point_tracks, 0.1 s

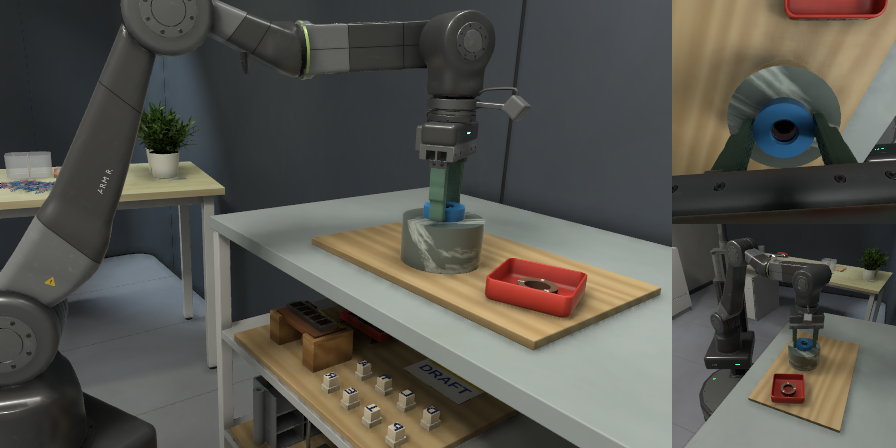R 155 -24 777, -2 96 26, -49 22 -85, 57. Base. Camera 1154, 3 -96 -27
0: (450.7, 120.9, 0.745)
1: (452.3, 201.3, 0.810)
2: (435.0, 211.8, 0.745)
base: (0.000, 0.000, 0.000)

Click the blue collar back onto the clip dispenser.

0: (450.0, 130.7, 0.749)
1: (449.8, 210.9, 0.808)
2: (435.3, 220.2, 0.753)
